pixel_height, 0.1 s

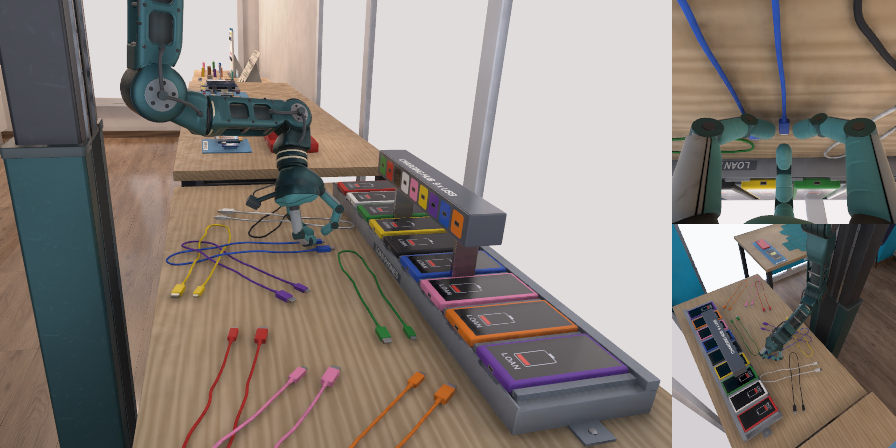R -21 401 953, 35 94 7, 29 -18 94, 23, tips 0 -20 136, 17 10 136, -17 10 136. Base. Camera 412, 2 36 93, 100 -4 0

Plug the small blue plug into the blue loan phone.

R316240006500500500499t500500500i500500500m500500500 B500500500
